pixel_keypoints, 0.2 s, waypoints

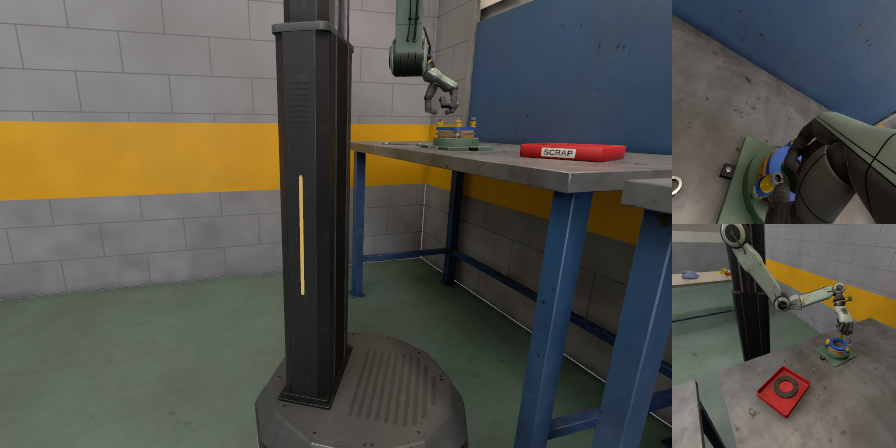R 391 -404 1389, 0 97 25, 100 1 -1, 14, tips 22 32 129, 23 80 130, 8 52 89, -14 48 79. Base. Camera 942, 1 -97 -26

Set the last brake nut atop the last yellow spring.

R608276491603327491609327492t500500500i500500500m500500500r500500500 B500500500
